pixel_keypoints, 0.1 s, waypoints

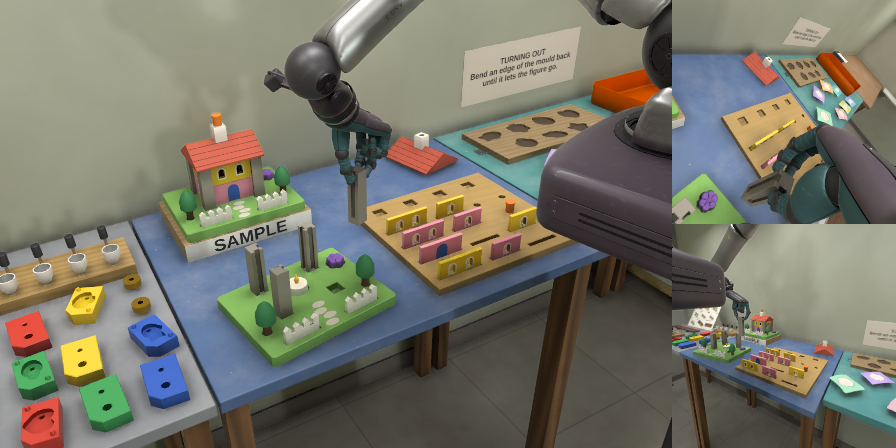R 34 -87 1047, 4 85 53, 61 -44 66, 18, tips 15 29 124, 24 63 125, 6 62 125, -10 41 57, -22 42 52. Base. Camera 671, -4 -85 -52

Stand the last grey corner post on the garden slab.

R498349469497457475507448465t500507499i499496499m500497499r500500500l501499501 B500501500
